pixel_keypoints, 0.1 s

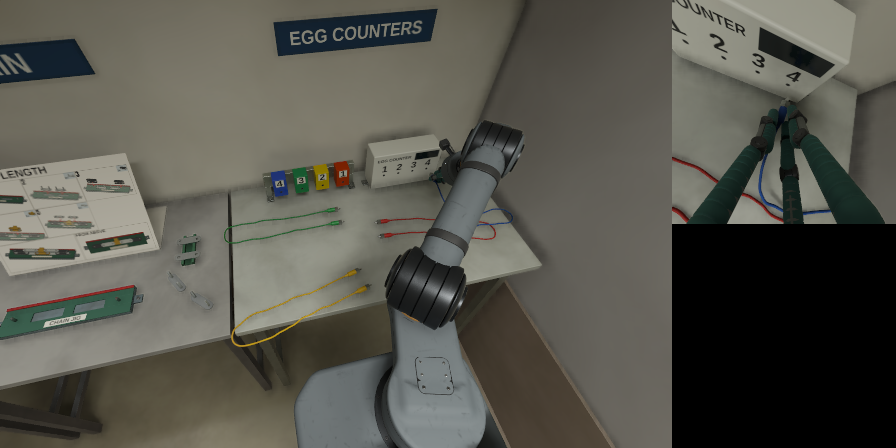R 351 -164 1082, -11 0 99, 25 -97 3, 18. Base. Camera 809, 0 -63 -78

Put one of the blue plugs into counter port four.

R614416506596430505597421505
